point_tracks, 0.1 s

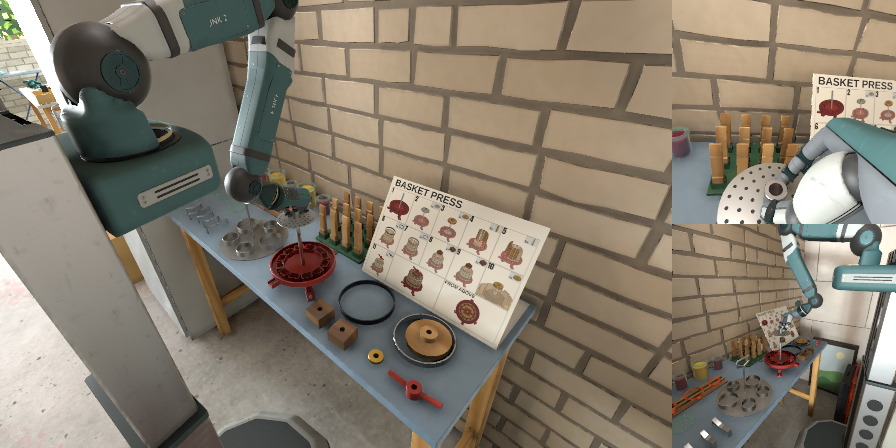R -109 -33 941, -10 43 90, 95 -22 21, 6, tips 14 32 124, 15 63 125, 7 45 63. Base. Camera 1535, -7 -83 -55
0: (294.3, 187.9, 0.833)
1: (289.7, 211.9, 0.939)
2: (299.2, 209.8, 0.944)
3: (0.014, 0.032, 0.124)
4: (0.015, 0.063, 0.125)
5: (0.007, 0.045, 0.063)
base: (0.000, 0.000, 0.000)

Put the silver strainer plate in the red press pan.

0: (294.3, 189.9, 0.837)
1: (290.6, 213.3, 0.943)
2: (297.8, 211.7, 0.947)
3: (0.017, 0.053, 0.117)
4: (0.018, 0.044, 0.118)
